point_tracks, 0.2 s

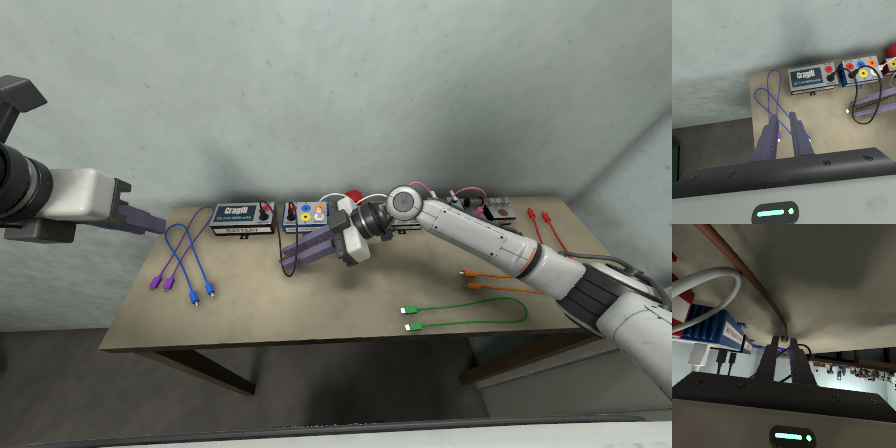R -97 70 519, -86 41 30, 14 76 -64, 20. L -304 3 394, -2 21 98, 100 -2 3, 21. Base. Head -2 50. Camera 1339, 0 -65 -76
0: (337.8, 233.4, 0.483)
1: (288.9, 248.3, 0.532)
2: (289.3, 264.2, 0.507)
10: (68.7, 203.5, 0.276)
11: (159.2, 224.5, 0.394)
12: (133.3, 225.1, 0.393)
base: (0.000, 0.000, 0.000)
head: (-0.040, 0.869)

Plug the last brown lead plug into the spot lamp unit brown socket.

0: (337.8, 233.4, 0.483)
1: (289.0, 252.1, 0.526)
2: (289.2, 260.1, 0.513)
